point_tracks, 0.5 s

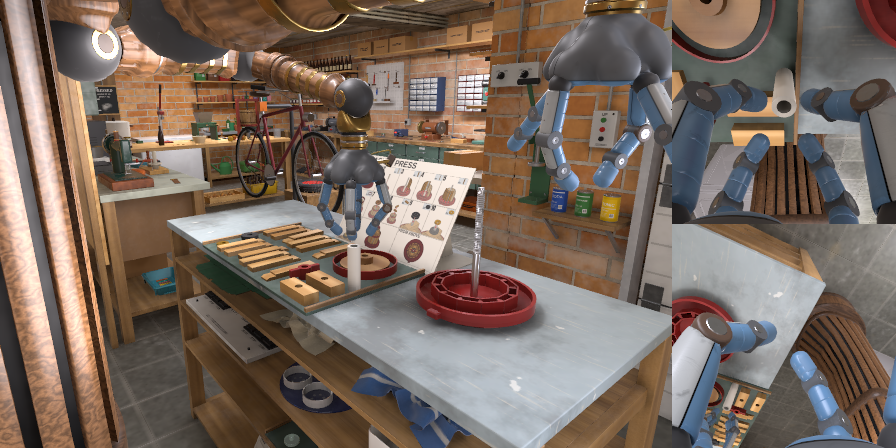R 311 -61 550, 2 94 33, -97 11 -23, 28, tips 0 -24 179, 143 0 160, 0 24 179, -146 0 157. L 41 9 1007, 1 96 27, 99 3 -15, 52, tips 0 36 179, 36 0 179, 0 -36 179, -35 0 179. Base. Camera 439, -2 -96 -27
0: (602.7, 71.6, 0.511)
1: (602.0, 172.5, 0.556)
2: (569.7, 175.5, 0.545)
3: (0.000, -0.024, 0.179)
4: (0.143, 0.000, 0.160)
5: (0.000, 0.024, 0.179)
6: (-0.146, 0.000, 0.157)
10: (353.0, 174.5, 0.975)
11: (369.0, 227.5, 1.002)
12: (337.5, 226.6, 1.013)
13: (0.000, 0.036, 0.179)
14: (0.036, 0.000, 0.179)
15: (0.000, -0.036, 0.179)
16: (-0.035, 0.000, 0.179)
base: (0.000, 0.000, 0.000)

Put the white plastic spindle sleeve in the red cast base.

0: (593.1, 85.9, 0.515)
1: (595.4, 186.8, 0.553)
2: (562.7, 189.2, 0.541)
3: (0.000, -0.024, 0.178)
4: (0.147, 0.000, 0.156)
6: (-0.147, 0.000, 0.157)
10: (353.0, 174.6, 0.975)
11: (369.1, 227.6, 1.002)
12: (337.4, 226.7, 1.013)
13: (0.000, 0.035, 0.179)
16: (-0.036, 0.000, 0.179)
